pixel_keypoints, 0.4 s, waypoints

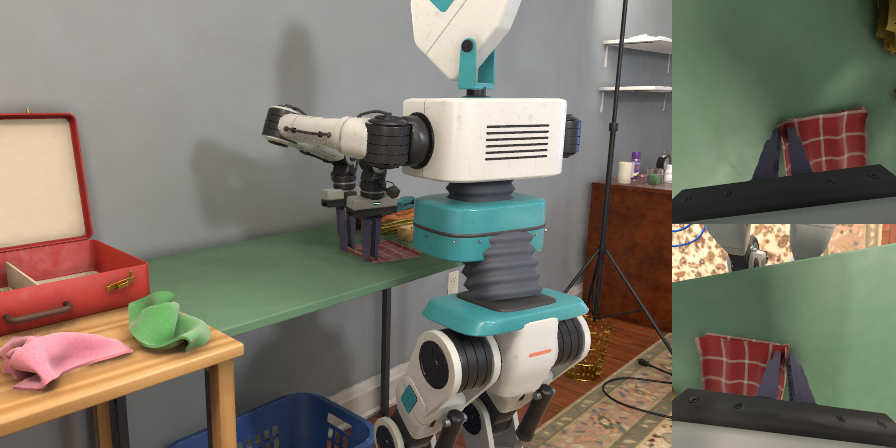R 91 85 1582, -2 96 29, -90 11 -43, 14. L 32 61 1695, 5 98 17, 90 -12 43, 15. Base. Camera 421, 0 -98 -20

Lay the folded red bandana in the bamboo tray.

R536484502538546501530548503 L510471502515531500508533503 B500500500
